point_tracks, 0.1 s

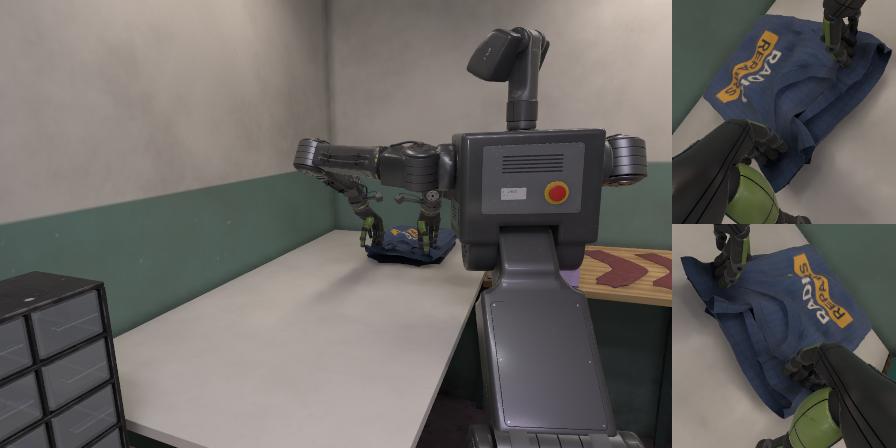R 298 79 1470, 4 100 7, 7 -7 100, 75, tips 15 2 124, 21 92 125, 4 92 125, -13 92 122, -27 90 109. L 126 66 1547, -6 99 11, -70 4 -72, 75, tips 14 -2 124, 21 -92 126, 4 -92 125, -12 -92 122, -28 -93 108. Base. Camera 461, -4 -98 -20
0: (422.6, 210.9, 1.462)
1: (425.6, 248.3, 1.423)
2: (421.7, 244.8, 1.517)
3: (0.015, 0.002, 0.124)
4: (0.021, 0.092, 0.125)
5: (0.004, 0.092, 0.125)
6: (-0.013, 0.092, 0.122)
7: (-0.027, 0.090, 0.109)
10: (372.9, 208.0, 1.533)
11: (361.8, 242.7, 1.513)
12: (378.9, 240.8, 1.581)
13: (0.014, -0.002, 0.124)
14: (0.021, -0.092, 0.126)
15: (0.004, -0.092, 0.125)
16: (-0.012, -0.092, 0.122)
17: (-0.028, -0.093, 0.108)
base: (0.000, 0.000, 0.000)

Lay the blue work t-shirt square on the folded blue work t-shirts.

0: (422.2, 211.4, 1.453)
1: (425.2, 249.1, 1.414)
2: (421.3, 245.4, 1.509)
3: (0.015, 0.001, 0.125)
7: (-0.027, 0.093, 0.107)
10: (372.0, 208.5, 1.526)
11: (360.8, 243.3, 1.505)
12: (378.0, 241.4, 1.573)
17: (-0.028, -0.094, 0.107)
